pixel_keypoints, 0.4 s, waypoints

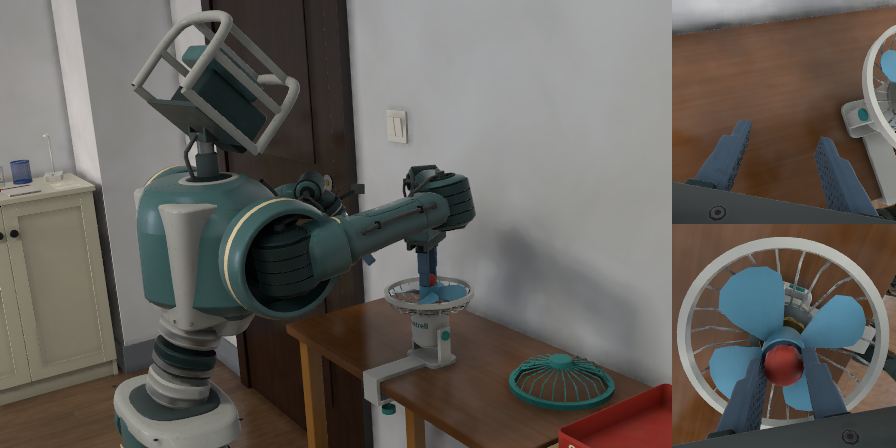R 194 112 1660, 7 97 25, -45 25 -86, 31. L 73 72 1821, 63 74 24, 10 24 -97, 56. Base. Camera 717, -7 -97 -25

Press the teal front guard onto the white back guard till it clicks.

R589496500597571503586584496 L498488500 B500500500
